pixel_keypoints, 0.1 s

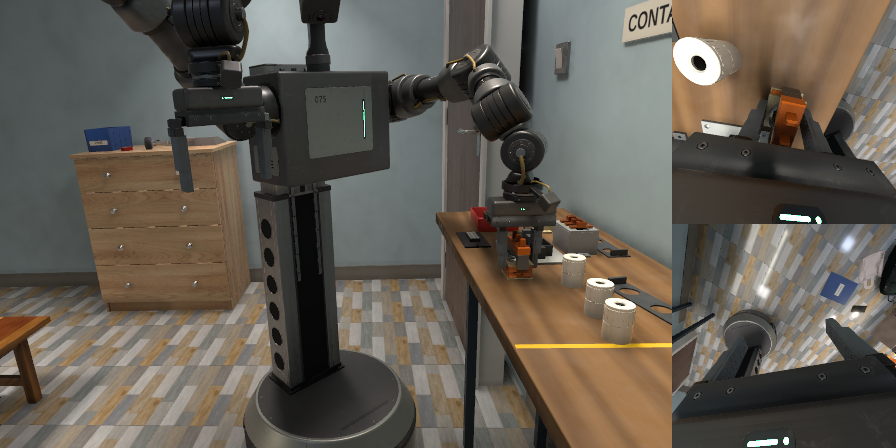R -153 -67 635, 5 96 27, -78 21 -60, 110. L 343 69 847, 5 96 27, -99 2 10, 45. Base. Camera 1160, -5 -96 -27

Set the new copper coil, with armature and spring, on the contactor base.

R382296500 L684433491665528490695527491 B500500500
